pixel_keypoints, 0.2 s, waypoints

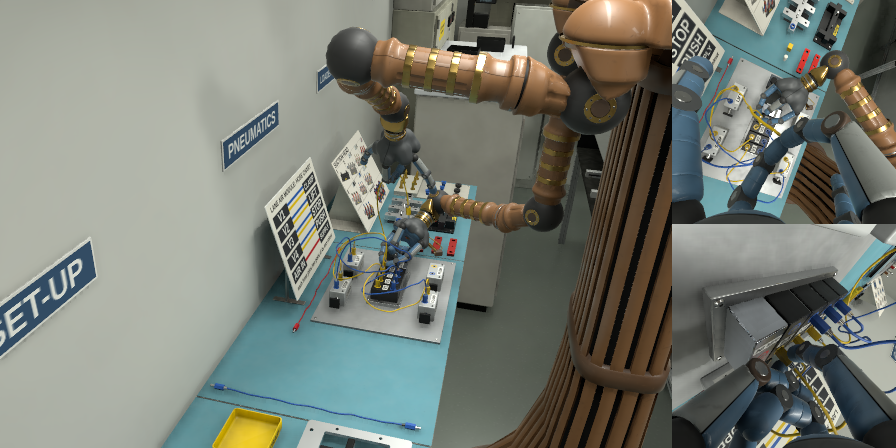R 165 123 2009, -64 70 -33, -38 -65 -66, 0, tips 0 29 136, 15 5 180, 0 -24 90, -12 6 178. L 181 -144 1837, 12 56 82, 54 -73 42, 0, tips 0 8 163, 115 0 177, 0 -7 162, -116 0 177. Base. Camera 1071, 2 -90 -44

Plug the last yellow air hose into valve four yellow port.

R572517500551559500549553500t500508482i508500501m500502512r492500501 L559386500t500480480i500500499m500529471r500500500 B500500500
